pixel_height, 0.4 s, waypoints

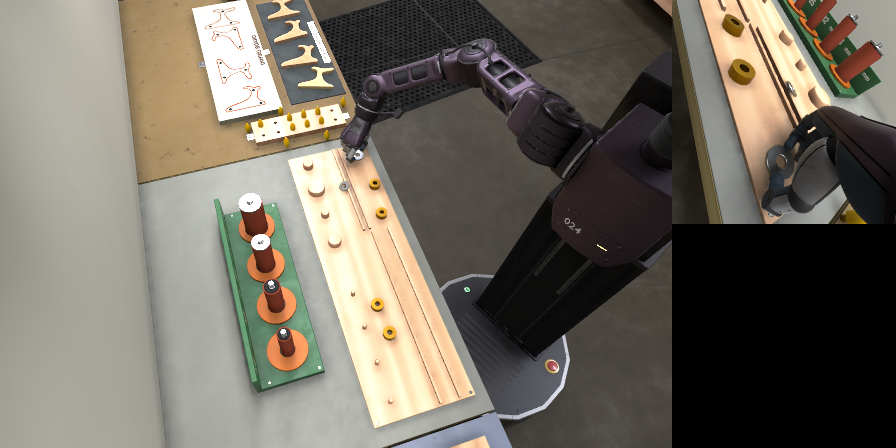R 66 1029 858, 0 100 0, -58 0 -82, 18, tips 14 17 90, 14 59 91, 5 36 61, -9 34 54, -18 33 49. Base. Camera 1028, 1 85 52, 100 -1 0

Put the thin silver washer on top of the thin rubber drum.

R356155000500500500485t500507498i501491497m500500496r500501497l501501497 B500500500
